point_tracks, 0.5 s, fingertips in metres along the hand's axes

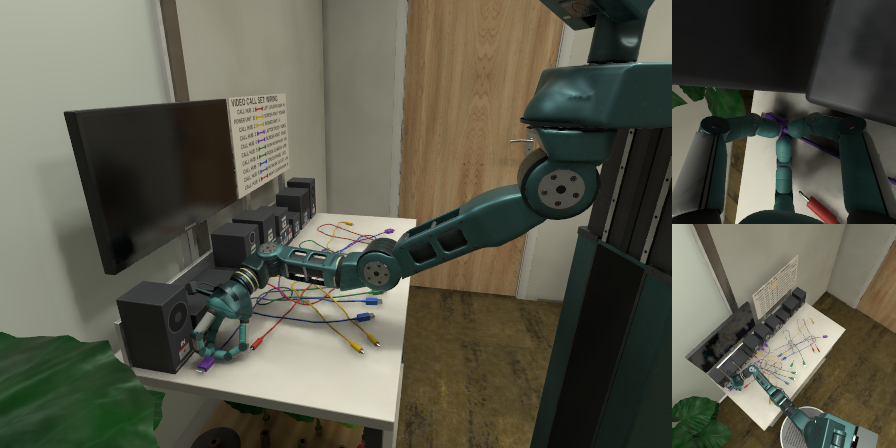R -259 276 776, -32 93 -16, 47 31 83, 10, tips 0 -14 137, 12 7 137, -11 6 135. Base. Camera 535, -1 -94 -35
0: (230.8, 300.6, 0.795)
1: (203.8, 356.8, 0.763)
2: (214.8, 357.0, 0.788)
3 thumb: (0.000, -0.014, 0.137)
4 index: (0.012, 0.007, 0.137)
5 middle: (-0.011, 0.006, 0.135)
base: (0.000, 0.000, 0.000)

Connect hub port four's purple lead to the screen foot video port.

0: (229.8, 302.8, 0.791)
1: (204.7, 359.4, 0.763)
2: (212.0, 359.4, 0.780)
3 thumb: (0.000, -0.008, 0.135)
4 index: (0.006, 0.003, 0.134)
5 middle: (-0.004, 0.002, 0.133)
